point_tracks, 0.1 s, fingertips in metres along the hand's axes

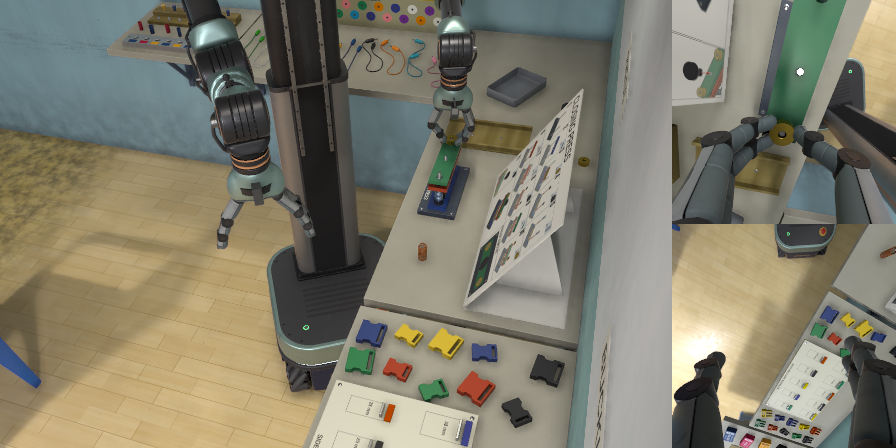R -118 15 1147, 7 73 68, 98 -18 9, 126, tips 0 -75 146, 12 74 147, -12 74 147. L 278 -209 1641, 8 73 68, -99 -3 14, 17, tips 0 17 145, 12 -16 146, -12 -18 146. Base. Camera 1102, -8 -73 -68
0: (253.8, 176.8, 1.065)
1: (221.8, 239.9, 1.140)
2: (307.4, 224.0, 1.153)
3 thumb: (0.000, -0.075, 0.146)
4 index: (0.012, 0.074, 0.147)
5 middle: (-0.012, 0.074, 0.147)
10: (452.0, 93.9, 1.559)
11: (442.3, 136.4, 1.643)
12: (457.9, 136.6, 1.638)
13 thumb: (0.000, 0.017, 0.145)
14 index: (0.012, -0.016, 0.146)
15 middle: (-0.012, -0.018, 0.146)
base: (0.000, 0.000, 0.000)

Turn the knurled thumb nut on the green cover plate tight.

0: (254.2, 177.0, 1.065)
1: (222.1, 240.2, 1.140)
2: (307.7, 224.3, 1.153)
10: (452.4, 93.7, 1.559)
11: (446.1, 135.1, 1.646)
12: (454.2, 137.8, 1.635)
13 thumb: (0.000, -0.003, 0.136)
14 index: (0.012, -0.003, 0.140)
15 middle: (-0.012, -0.001, 0.140)
